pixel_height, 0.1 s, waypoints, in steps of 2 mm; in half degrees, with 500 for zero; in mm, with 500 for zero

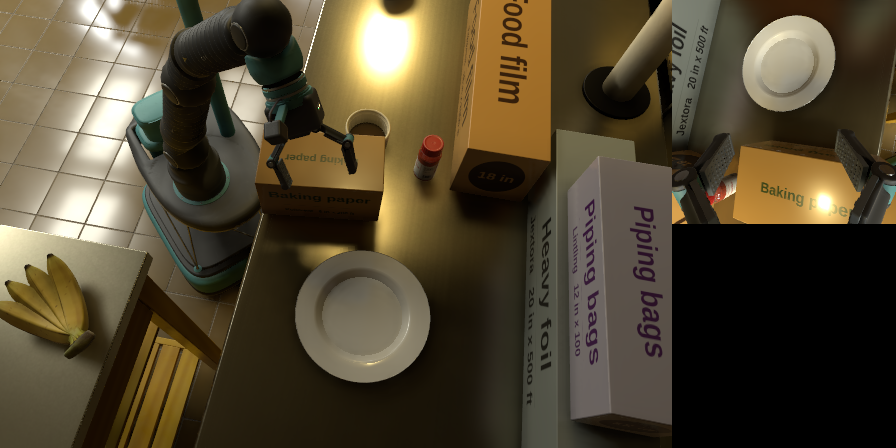R -18 654 392, 32 79 -52, -94 34 -6, 96. Camera 1760, 1 90 43, 100 -1 0

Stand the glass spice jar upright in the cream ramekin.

R399132546472437521500
